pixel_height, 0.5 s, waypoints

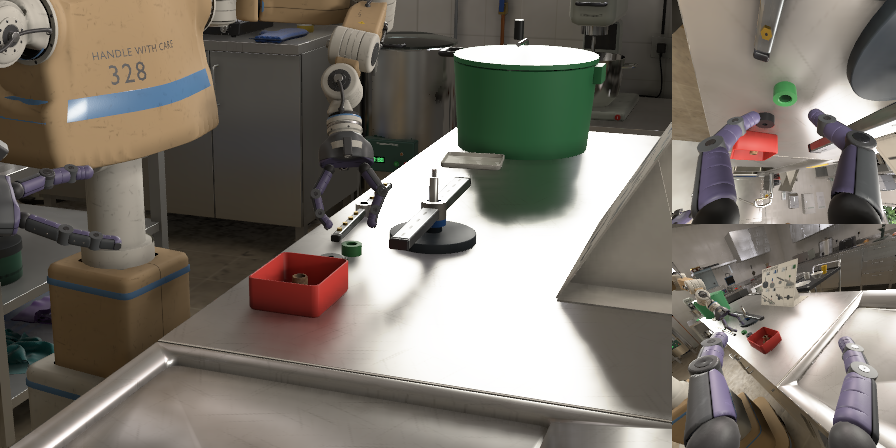R -287 362 1279, 89 14 44, 37 34 -86, 126, tips 0 -74 146, 0 74 147. L 22 529 1784, 5 86 -51, 100 0 10, 57, tips 0 37 146, 0 -36 146. Base. Camera 585, 0 29 96, 100 0 0

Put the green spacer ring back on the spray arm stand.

R094205224 L350229039502500500493t500495500i500505500 B500500500
